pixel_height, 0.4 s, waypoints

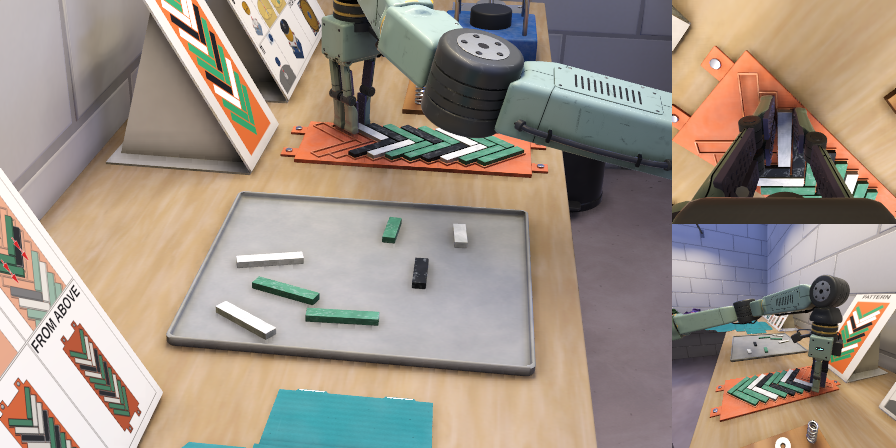R 31 559 1416, 0 100 0, 80 -1 60, 18. Base. Camera 586, 0 46 89, 100 -1 0

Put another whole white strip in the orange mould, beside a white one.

R354108037500500500511 B500500500
